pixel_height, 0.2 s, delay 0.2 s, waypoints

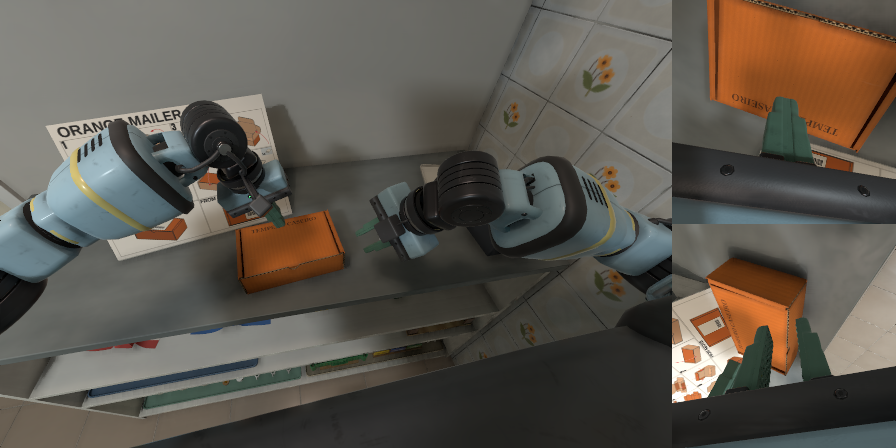R 58 374 295, -50 82 28, 45 52 -73, 23. L -116 375 344, 23 96 14, -93 26 -27, 0. Base. Head -12 48. Camera 506, 0 75 67, 100 0 0

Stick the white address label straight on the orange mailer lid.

R366239131500500500500 L277219131500500500503 B509526421
